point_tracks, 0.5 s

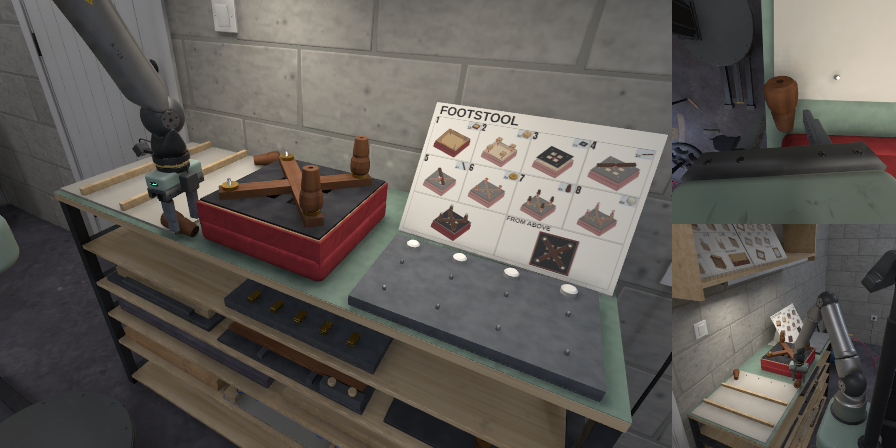R -330 -10 829, -2 86 50, 38 -46 80, 54. Base. Camera 457, 2 -86 -51
0: (172.7, 166.6, 0.768)
1: (171.3, 226.2, 0.799)
2: (194.9, 210.9, 0.858)
base: (0.000, 0.000, 0.000)

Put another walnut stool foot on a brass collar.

0: (174.1, 174.0, 0.776)
1: (179.5, 228.2, 0.824)
2: (190.1, 221.1, 0.850)
